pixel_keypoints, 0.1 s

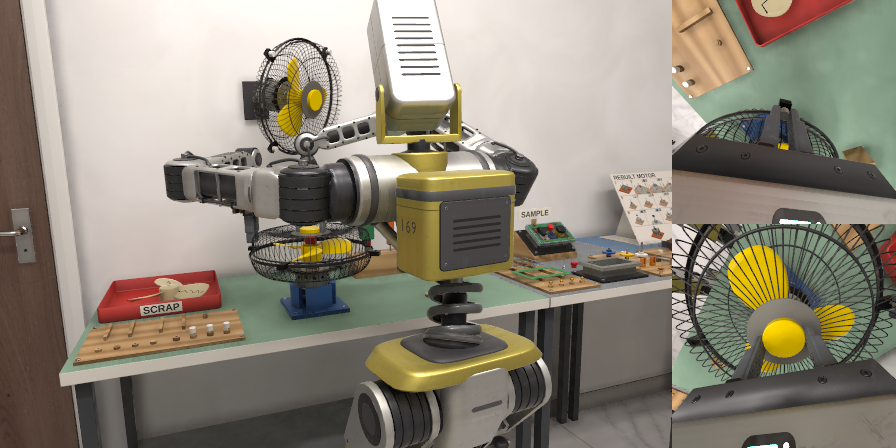R -65 8 1201, 4 99 17, -95 -2 33, 54. L -224 37 1263, 3 99 16, 32 -17 93, 12. Base. Camera 407, -4 -99 -16

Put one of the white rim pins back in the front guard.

R472441501486511502463511500 L413460503418524498414527507 B500500500
